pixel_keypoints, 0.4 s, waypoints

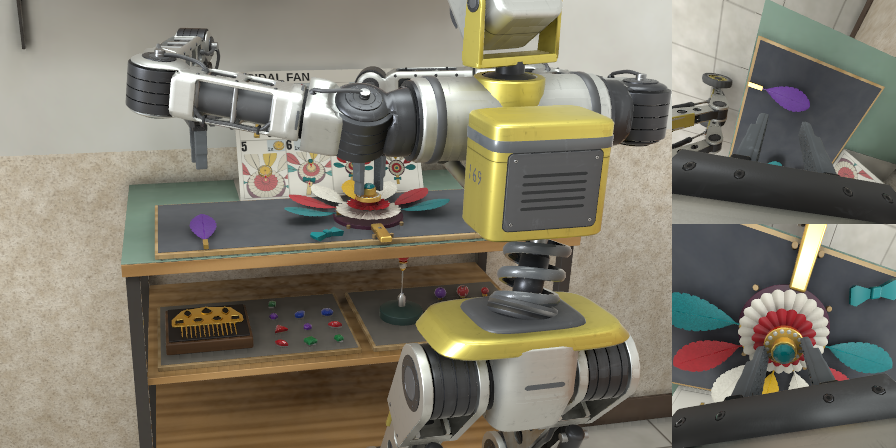R 67 -76 1649, -1 94 33, -76 21 -61, 42. L -255 -121 1517, -1 94 34, -32 -33 89, 40. Base. Camera 561, 1 -94 -34

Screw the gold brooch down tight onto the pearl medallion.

R533356500538440497525446503 L360307500 B500500500
